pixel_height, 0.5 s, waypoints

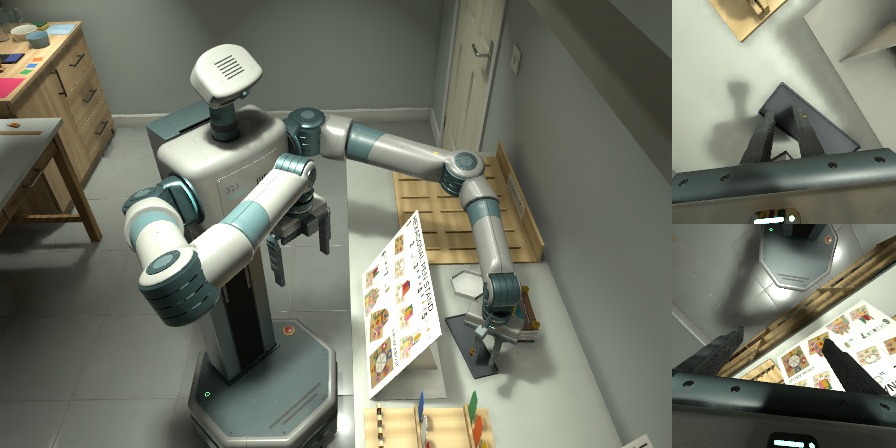R -99 891 860, 0 100 0, 71 0 71, 128. L 353 1187 804, 0 100 0, -87 0 48, 31. Base. Camera 1227, -2 67 75, 100 3 0

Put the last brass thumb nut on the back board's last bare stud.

R302263337 L473345041500500500500 B500500500
